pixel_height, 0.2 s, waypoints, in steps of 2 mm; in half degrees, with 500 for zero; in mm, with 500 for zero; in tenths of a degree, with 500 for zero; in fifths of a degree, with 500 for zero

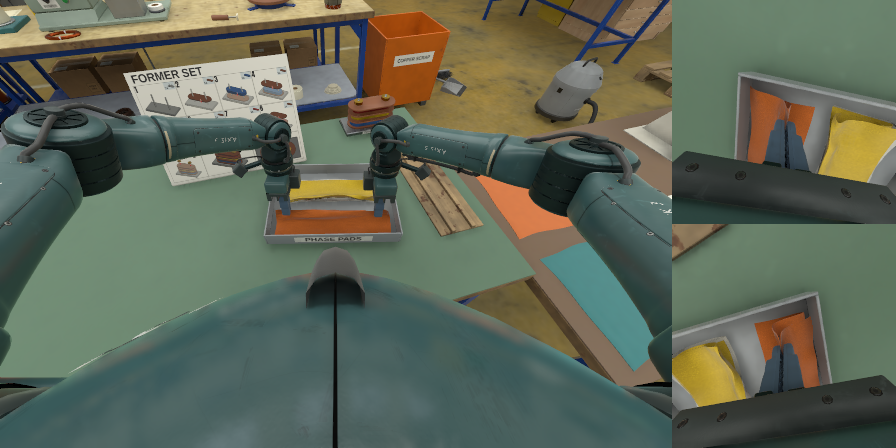R 109 523 406, 0 99 -17, -1 -17 -99, 2. L -129 522 411, 0 98 -18, 2 18 98, 2. Base. Head 0 55. Camera 1419, 0 82 57, 100 0 0

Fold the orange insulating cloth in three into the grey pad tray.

R376210442499500500501 L287208443499500501501 B500500500 E501500
